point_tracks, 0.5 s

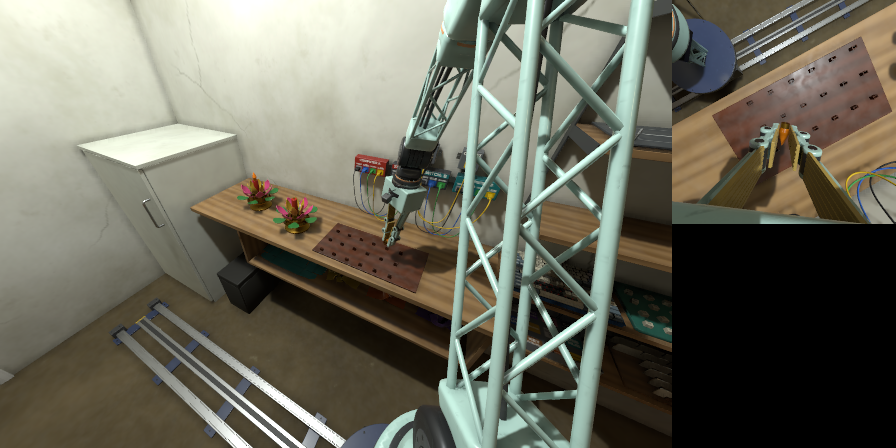R 208 55 868, -7 78 62, -41 -59 70, 19. Base. Head -20 37. Camera 682, 0 -80 -60
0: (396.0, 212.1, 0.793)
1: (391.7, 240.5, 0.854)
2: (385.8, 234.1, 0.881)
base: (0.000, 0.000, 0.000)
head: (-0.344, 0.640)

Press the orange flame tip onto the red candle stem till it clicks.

0: (366.3, 204.7, 0.796)
1: (371.5, 228.5, 0.875)
2: (366.2, 224.4, 0.893)
